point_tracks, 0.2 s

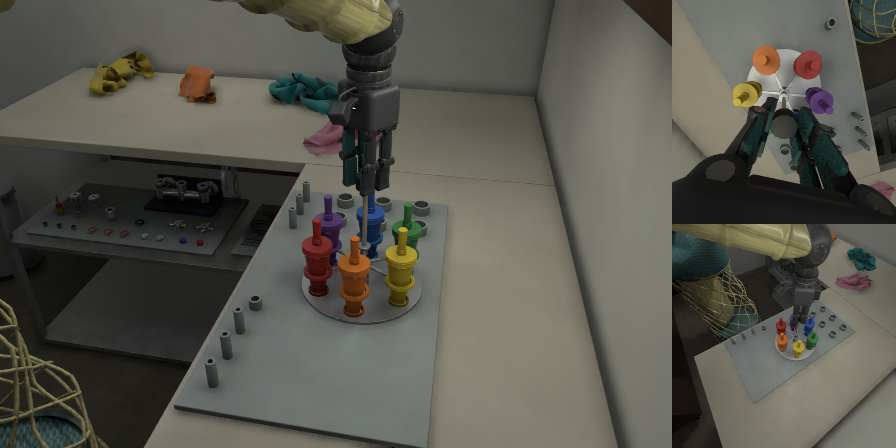R 46 -73 895, 0 85 53, -60 -42 68, 29. Camera 627, 0 -85 -53
0: (366.9, 100.7, 0.831)
1: (375.2, 181.3, 0.879)
2: (355.0, 169.8, 0.912)

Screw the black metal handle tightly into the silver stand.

0: (365.3, 107.2, 0.835)
1: (367.6, 183.7, 0.891)
2: (359.3, 178.8, 0.905)
